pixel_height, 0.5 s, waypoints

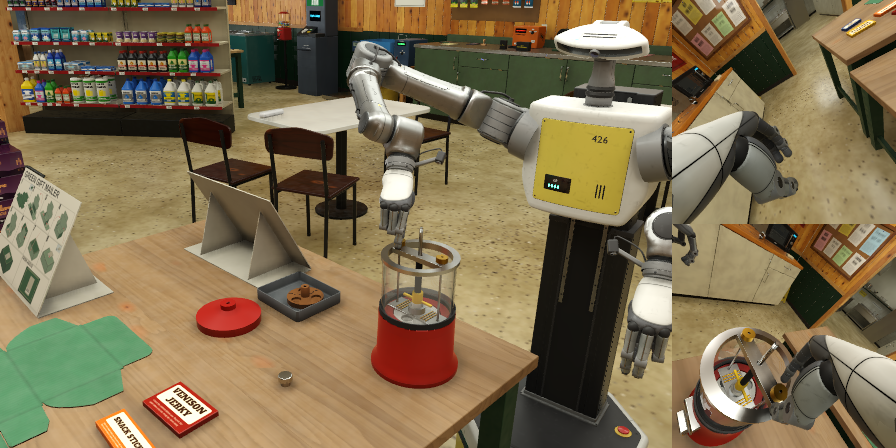R 140 500 1165, -1 100 1, -25 0 -97, 19, tips 15 26 134, 16 76 136, 7 47 80, -11 43 71. L 512 589 833, 0 100 0, 50 0 87, 30, tips 15 -27 134, 25 -73 135, 7 -74 135, -11 -44 71. Base. Camera 794, 0 37 93, 100 0 0

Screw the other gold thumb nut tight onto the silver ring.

R399237294499500499494t501505500i500495500m500500500r500500499 L633360204500500500501t500501499i501501500m500500500r500500500 B500500500
